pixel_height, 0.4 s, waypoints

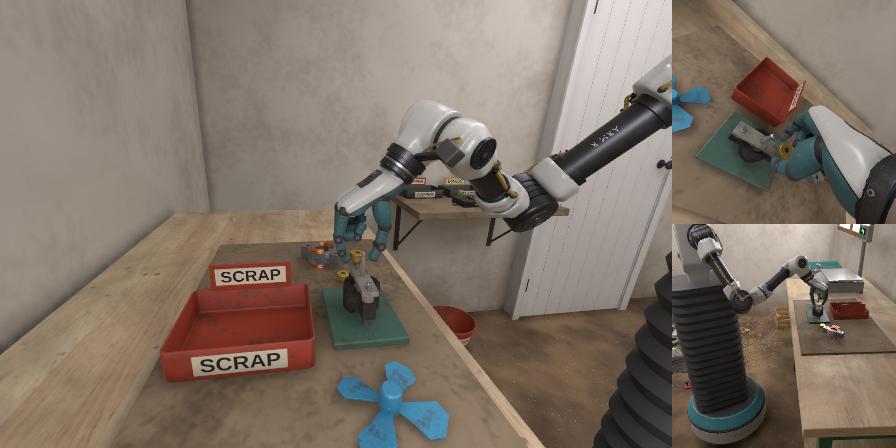R 42 198 446, 0 100 0, -99 0 -16, 17, tips 15 24 124, 15 69 125, 7 44 74, -10 40 66, -21 39 60. Base. Camera 307, 1 31 95, 100 -2 0

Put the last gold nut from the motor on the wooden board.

R356251109500543500501t499500500i500501501m500500500l500500500
